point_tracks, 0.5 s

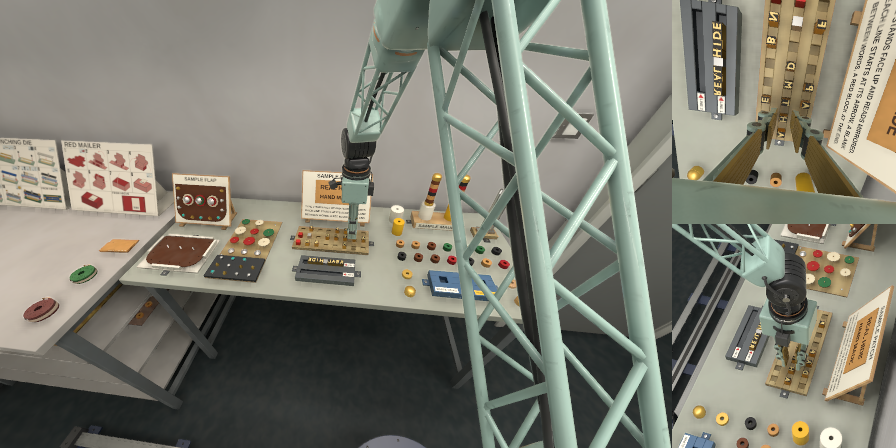R 62 24 889, 0 76 64, 11 -64 76, 27. Camera 660, 0 -76 -65
0: (353.0, 203.6, 0.812)
1: (351.0, 233.5, 0.871)
2: (351.7, 225.3, 0.907)

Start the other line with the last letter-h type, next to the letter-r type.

0: (352.5, 206.6, 0.819)
1: (350.7, 236.0, 0.879)
2: (351.4, 227.7, 0.914)
